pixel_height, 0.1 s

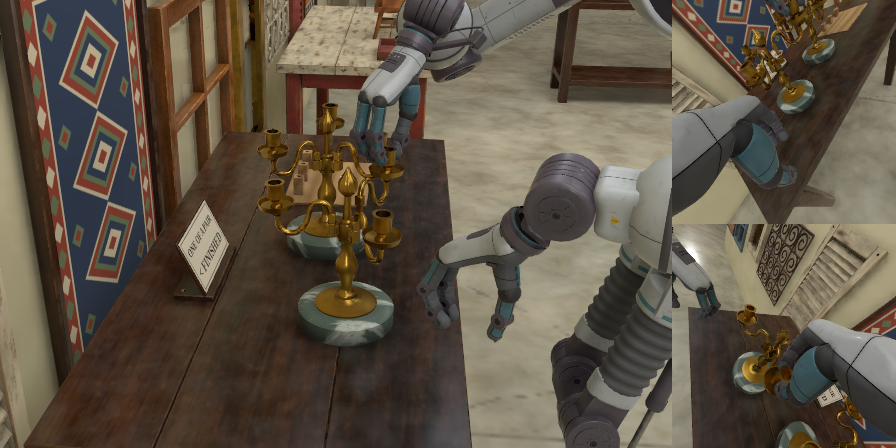R 89 471 1282, -1 100 -3, -75 -3 -66, 17, tips 20 37 153, 29 77 154, 6 73 154. L 194 604 975, 1 100 0, 81 -1 -59, 50, tips 21 -23 153, 30 -93 154, 6 -93 154. Camera 741, 0 43 90, 100 -1 0

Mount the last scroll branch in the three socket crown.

R386150270501503500485t504525492i500480492m501495498 L471319136500500500501t500500500i500501500m500500501
